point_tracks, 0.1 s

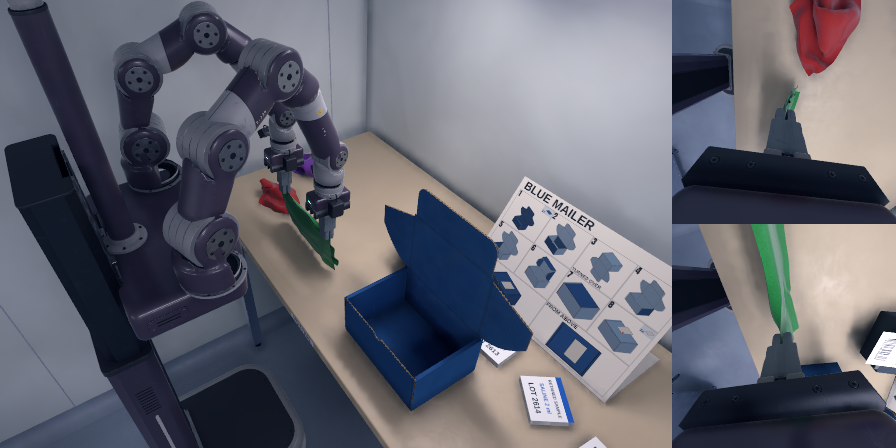R -23 21 1197, -4 78 62, 85 -30 44, 2. L -141 -101 1342, -4 78 62, 85 -30 43, 2. Base. Camera 951, -3 -75 -66
0: (327.4, 191.4, 1.122)
1: (321.9, 233.0, 1.192)
2: (329.6, 230.2, 1.201)
10: (282.6, 148.1, 1.267)
11: (287.3, 185.3, 1.346)
12: (280.1, 187.4, 1.337)
base: (0.000, 0.000, 0.000)

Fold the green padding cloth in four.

0: (320.4, 192.9, 1.112)
1: (312.6, 235.3, 1.178)
2: (320.8, 232.8, 1.189)
10: (276.0, 149.5, 1.258)
11: (278.7, 187.7, 1.334)
12: (271.0, 189.5, 1.323)
